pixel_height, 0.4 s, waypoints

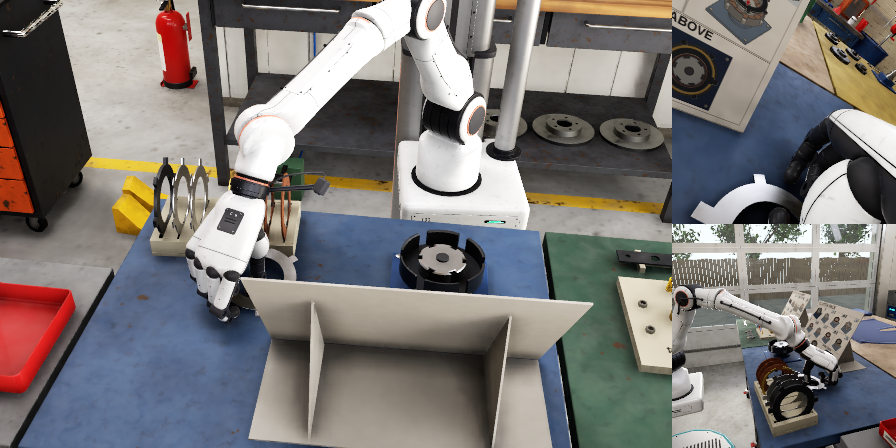R -154 852 883, -1 100 -2, -43 -2 -90, 17, tips 24 40 154, 24 94 156, 9 62 106, -14 57 94, -30 56 85. Base. Camera 850, 0 61 79, 100 -1 0

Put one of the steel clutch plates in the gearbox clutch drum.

R241306000500500500493t500505500i500495501m500500500r500500500l501499500 B500500500
